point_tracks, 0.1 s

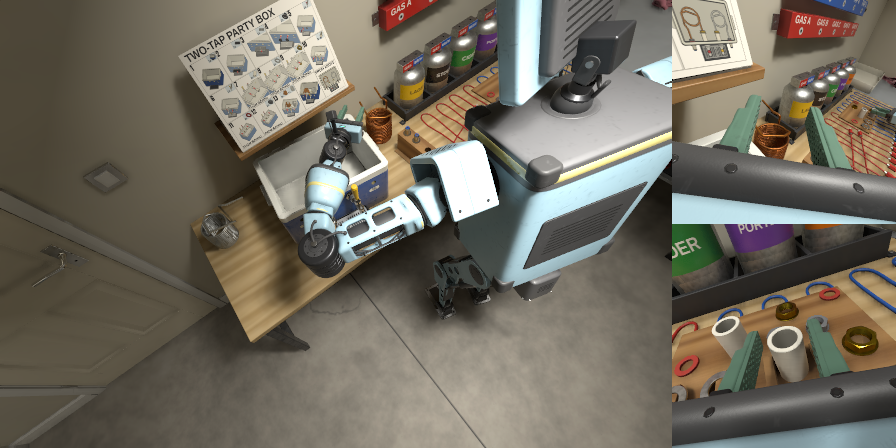R 837 -647 1354, -38 -62 69, 89 -46 8, 46. L 56 -366 1000, 32 -82 48, 94 21 -26, 46. Base. Camera 1079, -16 -46 -87
0: (550.4, 83.3, 1.272)
1: (520.5, 78.0, 1.351)
2: (533.2, 71.6, 1.357)
10: (340.8, 134.9, 0.942)
11: (362.2, 110.8, 0.992)
12: (342.6, 108.3, 1.009)
base: (0.000, 0.000, 0.000)

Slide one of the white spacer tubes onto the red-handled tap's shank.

0: (548.8, 85.3, 1.282)
1: (519.2, 79.9, 1.362)
2: (531.8, 73.6, 1.367)
10: (340.9, 134.9, 0.942)
11: (362.3, 110.8, 0.991)
12: (342.7, 108.3, 1.008)
